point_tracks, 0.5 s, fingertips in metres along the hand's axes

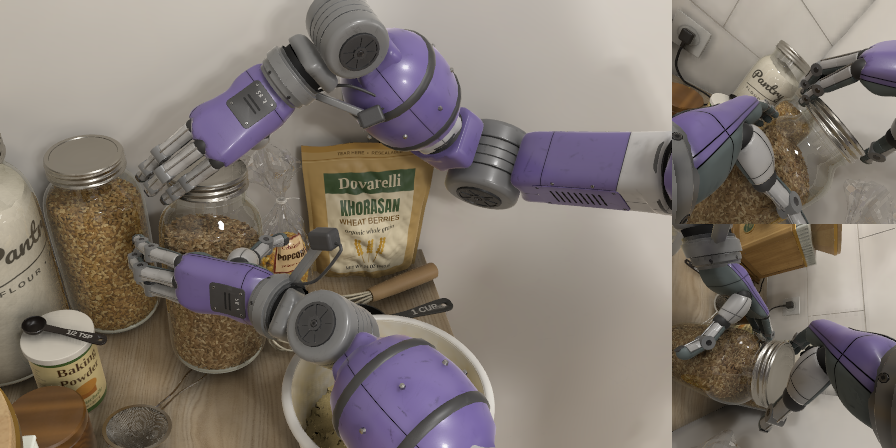R -149 -58 772, -55 36 76, -59 48 -65, 96, tips 15 -12 123, 21 97 126, 4 107 125, -13 107 122. L -148 17 798, -23 -40 88, 97 -7 22, 96, tips 13 37 105, 21 -120 115, 4 -121 116, -13 -121 113. Camera 1583, 2 -79 -61
0: (249.5, 119.6, 0.682)
1: (235.5, 149.0, 0.810)
2: (160.1, 194.0, 0.734)
3 thumb: (0.015, -0.012, 0.123)
4 index: (0.021, 0.097, 0.126)
5 middle: (0.004, 0.107, 0.125)
6 ring: (-0.013, 0.107, 0.122)
10: (213.2, 289.0, 0.692)
11: (255.7, 233.8, 0.811)
12: (152.5, 241.7, 0.786)
13 thumb: (0.013, 0.037, 0.105)
14 index: (0.021, -0.120, 0.115)
15 middle: (0.004, -0.121, 0.116)
16 ring: (-0.013, -0.121, 0.113)

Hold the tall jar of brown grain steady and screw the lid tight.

0: (255.7, 112.8, 0.682)
1: (244.1, 153.2, 0.810)
2: (165.6, 190.6, 0.732)
3 thumb: (0.014, -0.012, 0.123)
4 index: (0.021, 0.095, 0.126)
5 middle: (0.004, 0.107, 0.126)
10: (212.9, 288.9, 0.693)
11: (255.3, 233.7, 0.812)
12: (152.2, 241.7, 0.786)
13 thumb: (0.013, 0.036, 0.105)
